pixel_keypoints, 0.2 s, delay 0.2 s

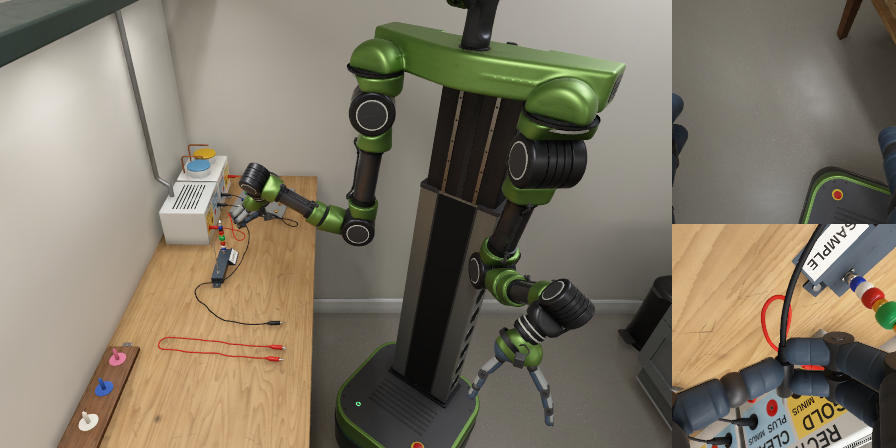R -313 0 1487, -51 66 55, -59 20 -78, 1, tips 0 -9 125, 12 9 129, -12 9 130. L 353 365 901, -13 99 6, -89 -14 44, 126, tips 0 75 145, 12 -74 147, -12 -74 147. Base. Camera 961, 3 -82 -58

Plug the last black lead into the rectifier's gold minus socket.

R404449524398489522397492527t500520484i500482488m500479486 L680680500
